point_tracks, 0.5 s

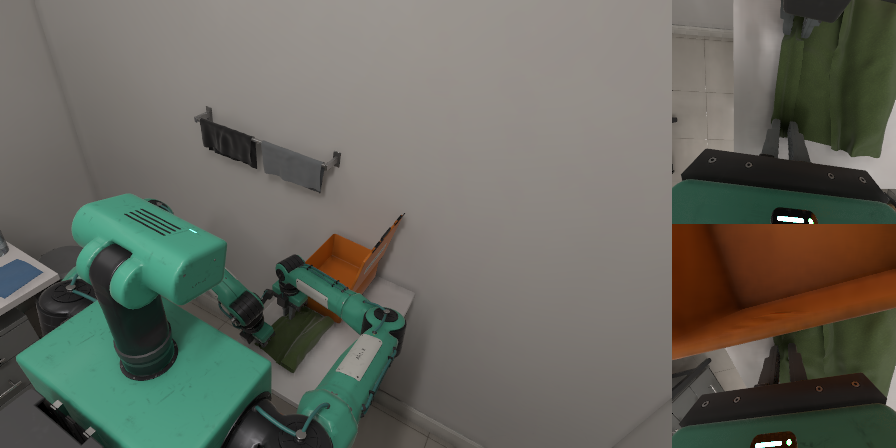R -156 298 1310, -10 78 61, 82 42 -39, 13. L -230 360 1213, 5 65 76, 81 42 -41, 13. Base. Camera 1063, 10 -79 -61
0: (289.1, 288.0, 1.236)
1: (284.1, 310.1, 1.316)
2: (291.9, 315.2, 1.303)
10: (252.2, 322.4, 1.122)
11: (264.3, 343.0, 1.207)
12: (256.5, 337.3, 1.220)
base: (0.000, 0.000, 0.000)

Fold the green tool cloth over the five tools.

0: (288.8, 288.5, 1.238)
1: (284.2, 310.8, 1.318)
2: (291.2, 315.4, 1.306)
10: (252.1, 322.9, 1.123)
11: (263.6, 343.1, 1.209)
12: (256.6, 337.9, 1.221)
